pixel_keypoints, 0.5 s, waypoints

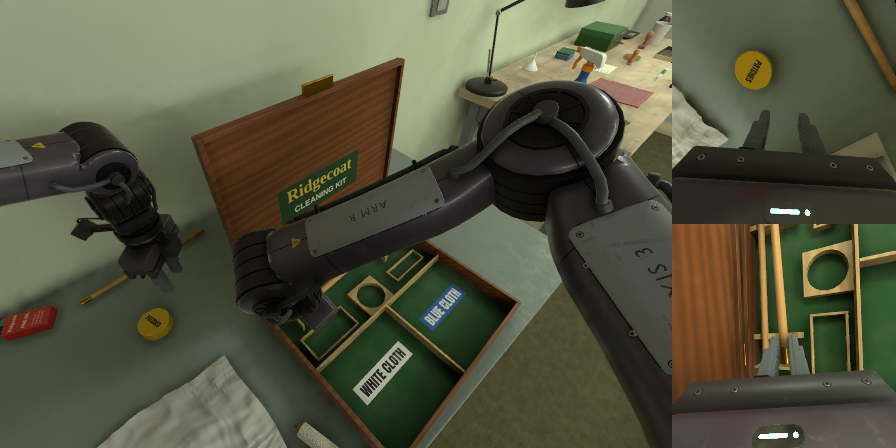R -41 139 616, 10 23 97, 68 69 -23, 11. L -322 103 621, 0 70 72, 0 -72 70, 36. Base. Head 0 46. Camera 621, 0 -70 -72

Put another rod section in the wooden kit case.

R450612548462603538470618541 L310515500341559500330595500 B500500500 E499500
